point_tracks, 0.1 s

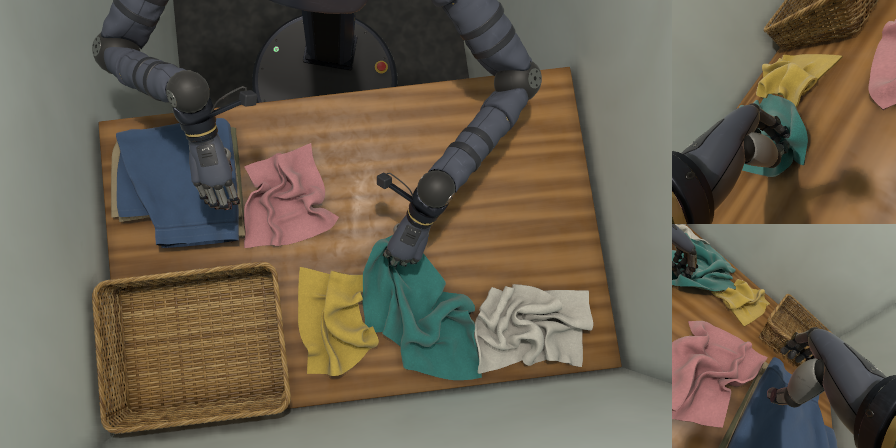R -221 -83 1020, 4 29 96, 19 94 -29, 59, tips 15 10 125, 21 84 125, 4 84 125, -13 84 122, -27 87 109. L 134 52 1135, -4 17 98, 40 -90 17, 0, tips 13 -48 120, 22 -59 126, 3 -59 126, -13 -52 121, -28 -54 110. Base. Camera 1169, 0 -10 -100
0: (213.9, 159.5, 0.905)
1: (227.4, 166.3, 1.032)
2: (232.1, 200.9, 1.008)
3: (0.015, 0.010, 0.125)
4: (0.021, 0.084, 0.125)
5: (0.004, 0.084, 0.125)
6: (-0.013, 0.084, 0.122)
7: (-0.027, 0.087, 0.109)
10: (401.6, 238.2, 1.017)
11: (394.3, 241.6, 1.137)
12: (391.0, 249.4, 1.133)
13: (0.013, -0.048, 0.120)
14: (0.022, -0.059, 0.126)
15: (0.003, -0.059, 0.126)
16: (-0.013, -0.052, 0.121)
17: (-0.028, -0.054, 0.110)
base: (0.000, 0.000, 0.000)

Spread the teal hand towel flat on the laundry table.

0: (213.9, 159.5, 0.905)
1: (227.4, 166.3, 1.032)
2: (232.1, 200.8, 1.008)
7: (-0.027, 0.086, 0.109)
10: (401.6, 238.3, 1.017)
11: (394.3, 241.6, 1.137)
12: (391.1, 249.4, 1.133)
13: (0.021, -0.080, 0.099)
14: (0.020, -0.034, 0.114)
15: (0.004, -0.045, 0.119)
16: (-0.013, -0.052, 0.122)
base: (-0.005, 0.000, 0.018)
